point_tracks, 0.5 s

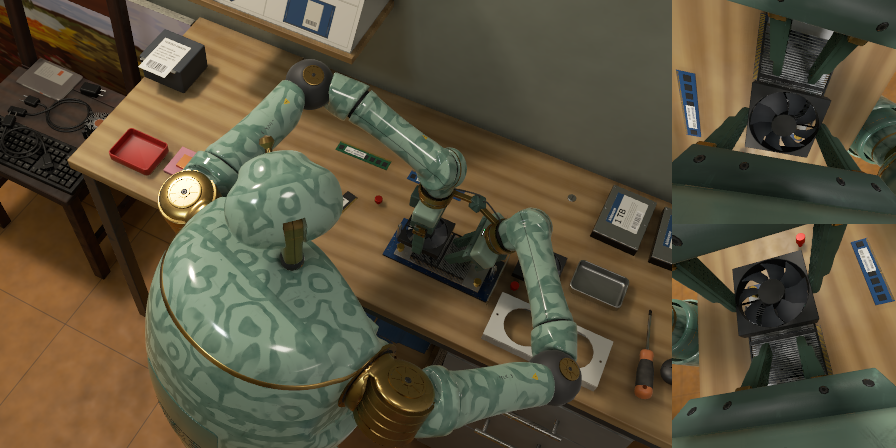R 250 55 1614, -54 22 82, 47 -73 50, 35. L 190 13 1610, -3 55 83, -47 73 -50, 91. Base. Camera 1419, 2 -56 -83
0: (495.3, 238.0, 1.516)
1: (449.6, 259.5, 1.600)
2: (459.8, 239.8, 1.628)
10: (434.1, 195.6, 1.510)
11: (415.2, 249.0, 1.582)
12: (437.0, 210.1, 1.638)
base: (0.000, 0.000, 0.000)

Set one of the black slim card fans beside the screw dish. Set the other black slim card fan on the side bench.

0: (491.1, 234.2, 1.465)
1: (453.8, 247.7, 1.570)
2: (470.6, 237.2, 1.586)
10: (411.3, 183.0, 1.501)
11: (394.5, 235.5, 1.575)
12: (415.0, 200.4, 1.626)
